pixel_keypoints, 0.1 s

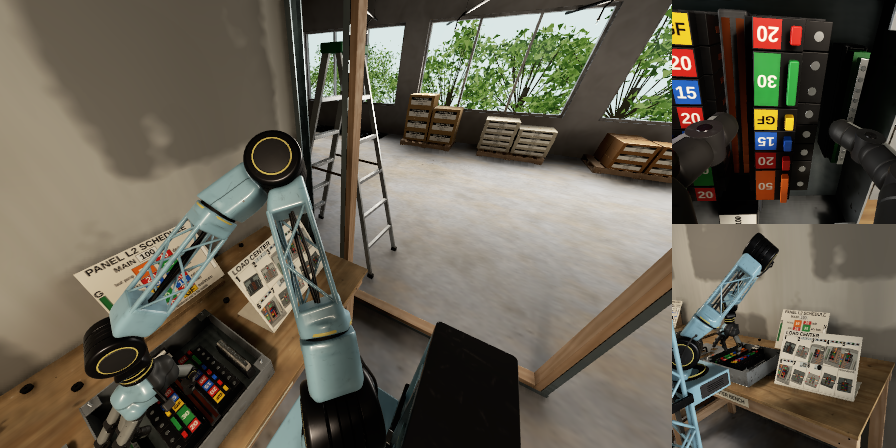R -429 466 569, -3 86 52, -52 42 -74, 79, tips 0 -52 176, 30 124 157, 0 50 178, -30 125 157. Base. Camera 836, 0 -83 -56

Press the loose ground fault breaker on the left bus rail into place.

R315740516354744518309809510t500499500i500500500m500500500r500500500 B500500500
